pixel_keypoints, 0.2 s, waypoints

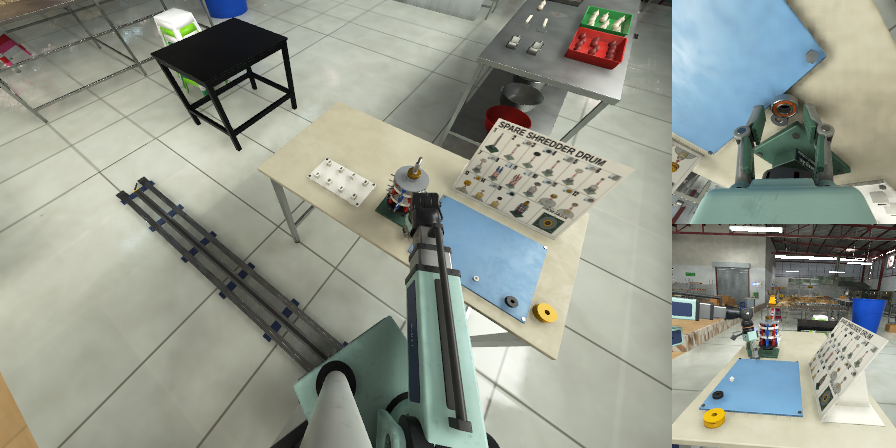R 299 31 860, 18 39 90, -97 23 10, 49. Base. Camera 783, 0 -49 -87

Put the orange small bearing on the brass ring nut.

R581493504 B500500500
